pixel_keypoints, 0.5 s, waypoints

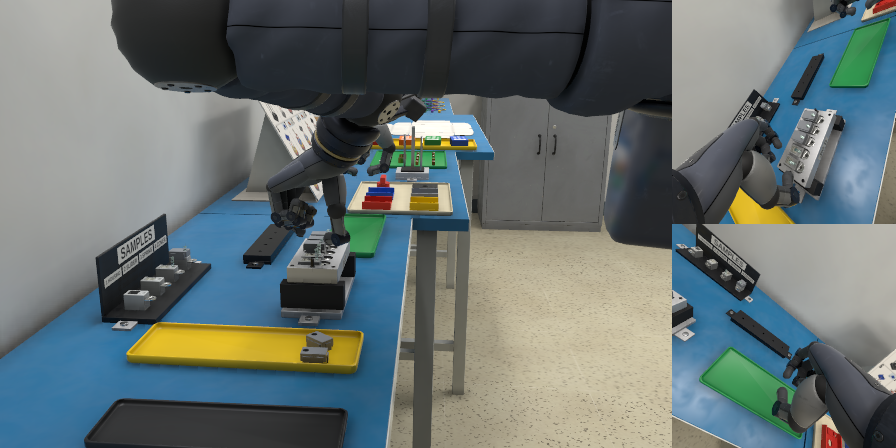R 45 -79 1167, 1 97 25, -99 -2 13, 6, tips 17 32 107, 18 62 108, 7 43 74, -10 40 66, -22 39 59. L -28 25 859, 1 96 27, 71 18 -68, 23, tips 17 -21 107, 17 -73 107, 7 -43 74, -10 -41 65, -21 -38 58. Base. Camera 331, -1 -97 -26

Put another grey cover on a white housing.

R525324500532430501520429500t500500500i500500500m500500500r500500500l501500499 L474398426477557419478543432t500501500i500500500m500500500r500501501l500499501 B500500500
